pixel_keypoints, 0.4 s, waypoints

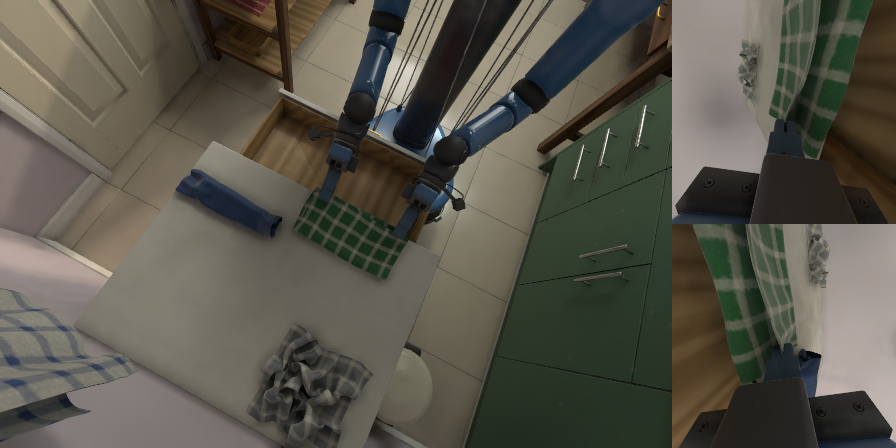R -26 -69 759, -37 92 11, -7 9 -99, 2. L 154 21 746, -51 85 12, 14 -6 99, 2. Base. Camera 1521, 8 -30 -95

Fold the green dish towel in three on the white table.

R508384525492451516491451526 L590444526563506516563506527
